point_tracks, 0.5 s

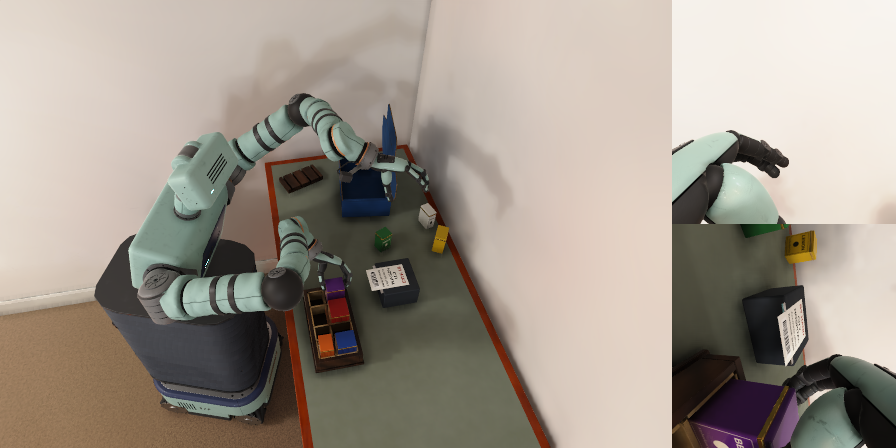R -4 176 1290, 11 97 21, 98 -14 13, 47, tips 13 9 105, 19 69 105, 5 69 105. L 169 -75 1063, 44 75 50, -89 28 36, 75, tips 13 4 105, 20 -83 106, 6 -82 105. Base. Camera 1956, 0 -66 -75
0: (329.0, 244.2, 1.266)
1: (322.3, 286.2, 1.286)
2: (345.2, 282.5, 1.295)
3: (0.013, 0.009, 0.105)
4: (0.019, 0.069, 0.105)
5: (0.005, 0.069, 0.105)
10: (387.0, 149.0, 1.003)
11: (387.7, 197.2, 1.080)
12: (425.6, 184.9, 1.046)
13: (0.013, 0.004, 0.105)
14: (0.020, -0.083, 0.106)
15: (0.006, -0.082, 0.105)
base: (0.000, 0.000, 0.000)

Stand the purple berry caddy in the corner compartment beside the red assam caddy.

0: (329.0, 246.1, 1.273)
1: (325.2, 287.5, 1.294)
2: (342.8, 284.6, 1.300)
3: (0.013, 0.031, 0.101)
4: (0.019, 0.058, 0.105)
5: (0.005, 0.058, 0.103)
10: (387.1, 148.8, 1.002)
11: (387.9, 197.0, 1.079)
12: (425.6, 184.7, 1.045)
14: (0.020, -0.082, 0.106)
15: (0.006, -0.083, 0.105)
